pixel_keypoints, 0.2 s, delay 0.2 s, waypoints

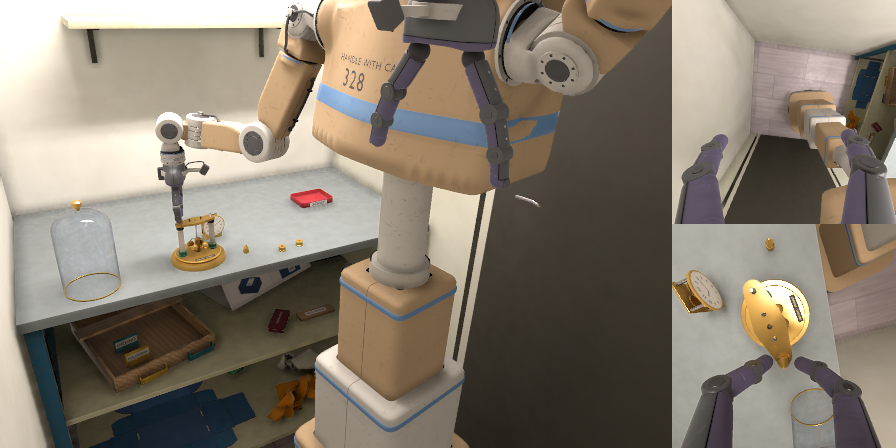R -416 -23 1336, -3 91 42, 21 42 -88, 24, tips 0 -21 146, 0 20 146. L 93 -70 481, -3 90 43, -64 -35 68, 126, tips 0 75 146, 0 -74 147. Base. Camera 1507, 4 -90 -43

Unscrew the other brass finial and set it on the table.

R339422500352482499335489501i500501500 L612188500542364500661421500 B500499501
